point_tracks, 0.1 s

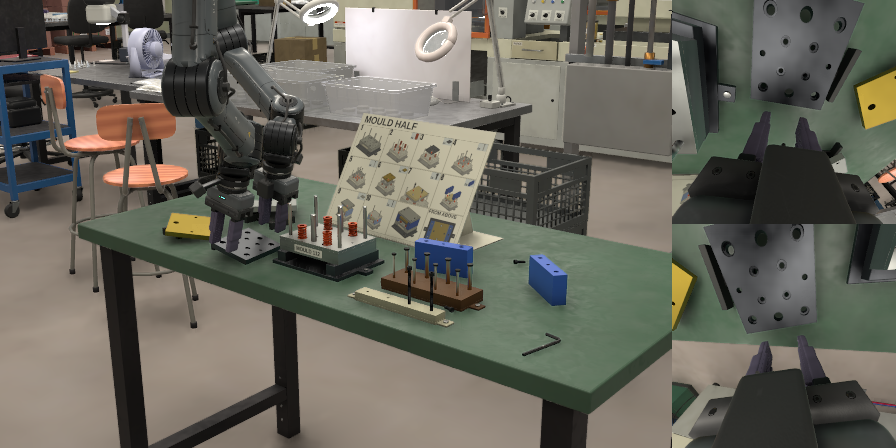R -240 37 1878, -18 91 38, 79 37 -50, 39. L -145 -4 1998, -12 88 47, -78 -37 50, 38. Base. Camera 622, -2 -96 -29
0: (230.4, 188.7, 1.832)
1: (213.0, 235.2, 1.892)
2: (232.8, 245.6, 1.863)
10: (275.8, 173.7, 1.942)
11: (261.9, 216.6, 2.013)
12: (281.0, 226.0, 1.984)
base: (0.000, 0.000, 0.000)

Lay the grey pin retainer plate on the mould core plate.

0: (230.3, 194.4, 1.838)
1: (206.3, 236.9, 1.909)
2: (239.6, 254.5, 1.861)
10: (275.1, 179.2, 1.947)
11: (254.8, 218.6, 2.028)
12: (287.0, 234.6, 1.979)
